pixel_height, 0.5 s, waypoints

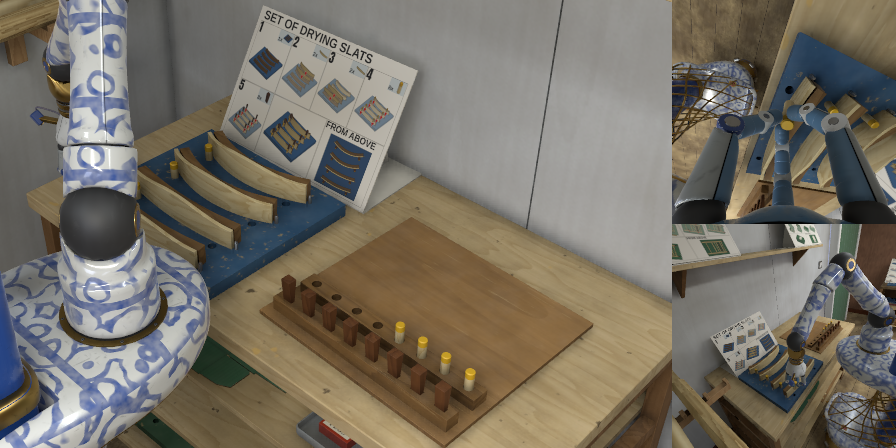R -441 1114 1610, 5 100 3, 78 -5 62, 11, tips 0 -11 144, 13 5 146, -14 5 146. Base. Camera 1240, 1 60 80, 100 -2 0

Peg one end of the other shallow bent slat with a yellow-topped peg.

R090191091501500500489t500500500i492499497m507499497 B500500500
